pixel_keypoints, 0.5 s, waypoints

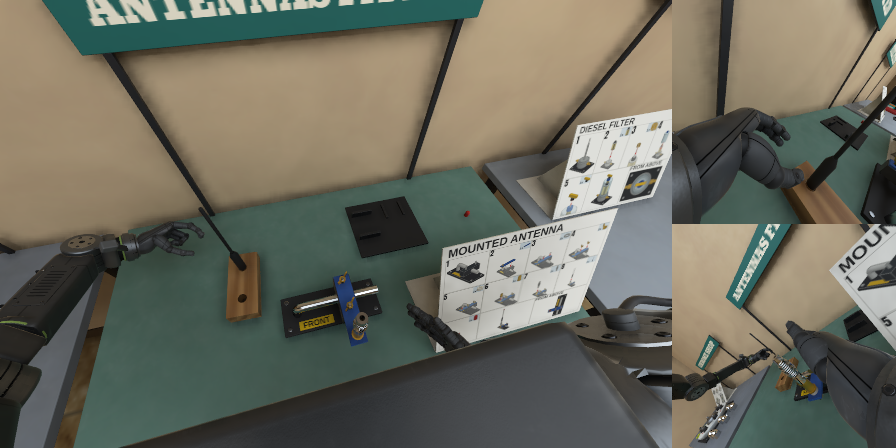R 143 227 435, -98 16 -11, -19 -81 56, 24, tips 46 87 62, 22 118 84, 4 129 85, -15 122 82, -33 103 71. L -357 48 653, 86 38 35, -13 81 -57, 41, tips 13 -13 104, 20 -66 106, 5 -66 105, -8 -34 55, -18 -33 50. Base. Head -14 55. Camera 709, 0 -57 -82

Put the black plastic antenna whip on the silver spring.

R649678500589720504580681497t500500500i500502497m500499501r500500501l500500500 L352520552393564544403534541m500500500r500500500l500500500 B500500500
